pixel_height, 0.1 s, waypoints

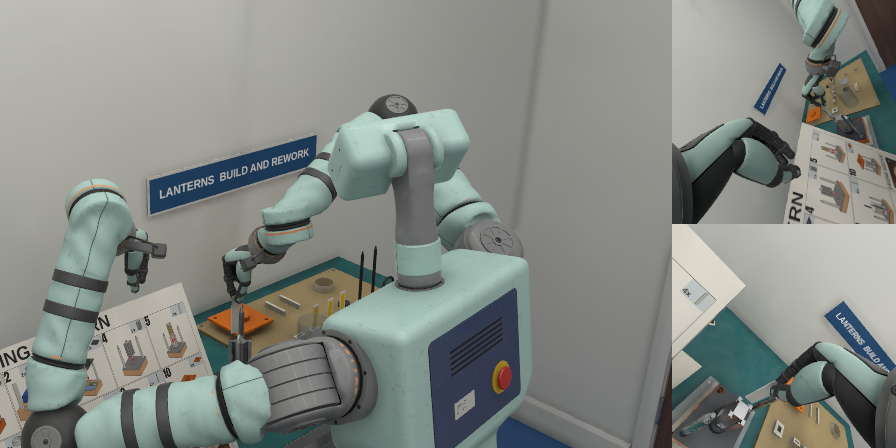R -134 755 1461, -6 100 4, -69 -7 72, 0, tips 13 35 104, 14 46 105, 5 37 55. L -264 633 1260, 1 99 17, -5 17 -98, 9, tips 13 -29 105, 18 -50 105, 4 -50 106. Base. Camera 957, 2 39 92, 100 -5 0

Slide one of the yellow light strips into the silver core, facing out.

R236296201501497500500t500506498i501495498m500500500 L135280324500500500499t500501500i500500500m500500500 B500500500
